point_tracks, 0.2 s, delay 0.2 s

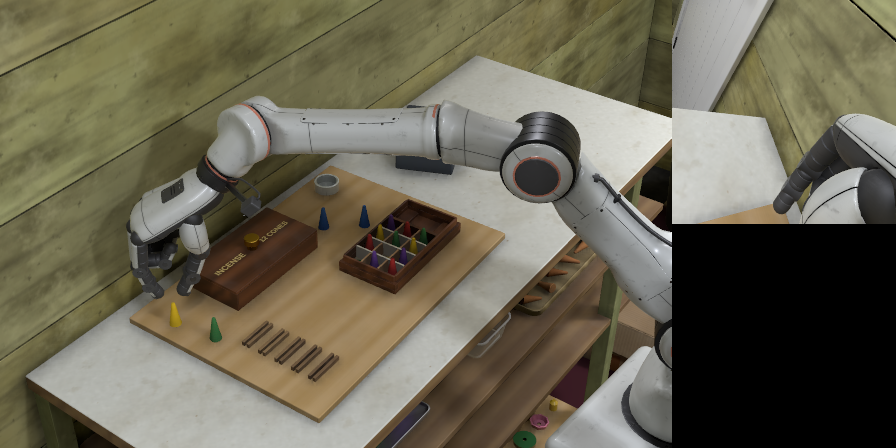R -256 96 1729, -3 81 59, -98 8 -15, 6, tips 21 47 176, 22 87 178, 9 62 105, -14 57 94, -30 55 85. Camera 1182, -2 -81 -59
0: (164.5, 222.3, 1.659)
1: (177.8, 284.6, 1.731)
2: (160.8, 286.0, 1.727)
3: (0.021, 0.047, 0.176)
4: (0.022, 0.087, 0.178)
5: (0.009, 0.062, 0.105)
6: (-0.014, 0.057, 0.094)
7: (-0.030, 0.055, 0.085)

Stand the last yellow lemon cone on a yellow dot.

0: (166.2, 236.6, 1.674)
1: (179.2, 297.7, 1.747)
2: (162.4, 299.2, 1.743)
4: (0.022, 0.086, 0.178)
7: (-0.031, 0.056, 0.084)
